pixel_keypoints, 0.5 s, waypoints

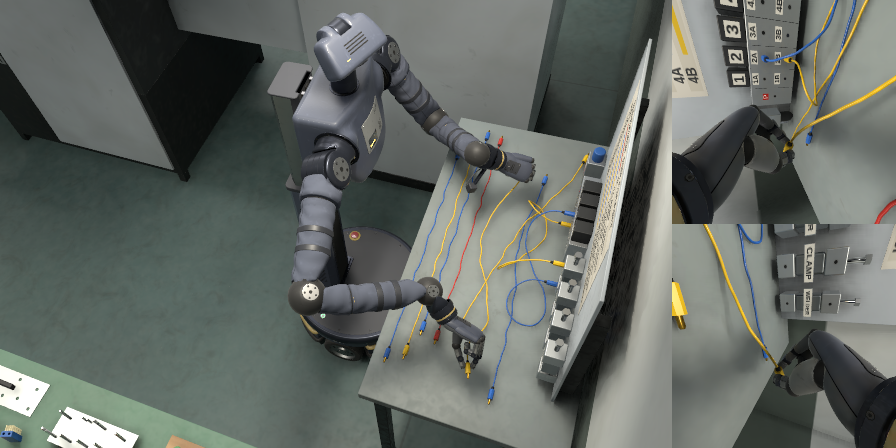R 341 360 1667, 1 98 18, 99 2 -14, 2, tips 15 34 125, 16 58 126, 7 44 65, -10 42 58, -22 41 52. L 579 -158 1974, 51 -10 86, -79 -45 42, 2, tips 15 -35 124, 16 -59 126, 7 -45 64, -10 -42 58, -22 -41 53. Base. Camera 1689, -11 -56 -82

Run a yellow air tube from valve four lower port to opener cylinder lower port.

R631609509641674507645671509t501508497i501491497m500500499r500500500l500500500 L669428477688433470690437471t501491497i501508498m500500500r500500499l500500500
